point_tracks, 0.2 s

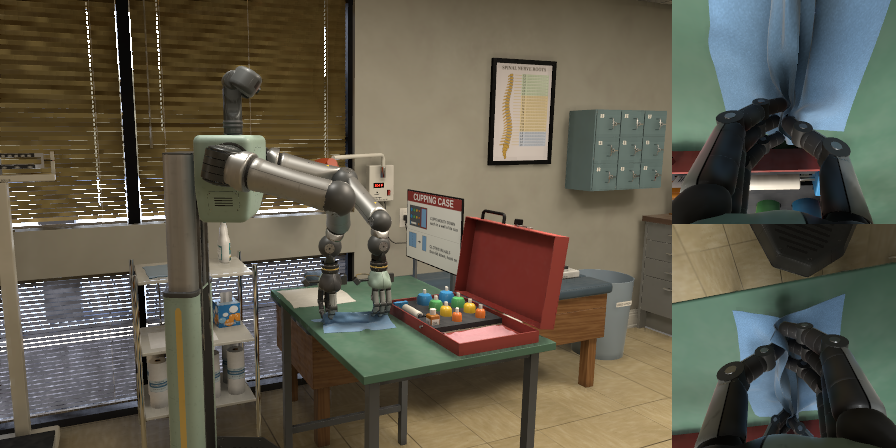R -20 303 1870, 0 98 18, -29 -17 94, 0, tips 0 -7 143, 23 4 145, 0 10 147, -23 3 144. L 147 300 1919, 1 99 16, -28 -15 95, 0, tips 0 7 143, 23 -6 145, 0 -11 147, -23 -5 145. Base. Camera 631, 0 -99 -15
0: (329.1, 278.6, 1.849)
1: (329.9, 314.1, 1.861)
2: (328.2, 312.2, 1.880)
3: (0.000, -0.007, 0.143)
4: (0.023, 0.004, 0.145)
5: (0.000, 0.010, 0.147)
6: (-0.023, 0.003, 0.144)
10: (377.7, 276.2, 1.900)
11: (376.5, 309.2, 1.928)
12: (378.6, 310.9, 1.909)
13: (0.000, 0.007, 0.143)
14: (0.023, -0.006, 0.145)
15: (0.000, -0.011, 0.147)
16: (-0.023, -0.005, 0.145)
base: (0.000, 0.000, 0.000)

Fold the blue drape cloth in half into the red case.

0: (329.2, 274.8, 1.847)
1: (330.1, 310.4, 1.859)
2: (328.4, 308.5, 1.878)
3: (0.000, -0.002, 0.140)
5: (0.000, 0.003, 0.144)
6: (-0.023, 0.003, 0.145)
10: (377.9, 272.5, 1.898)
11: (376.7, 305.6, 1.926)
12: (378.7, 307.3, 1.907)
13: (0.000, 0.001, 0.141)
14: (0.023, -0.005, 0.144)
15: (0.000, -0.004, 0.145)
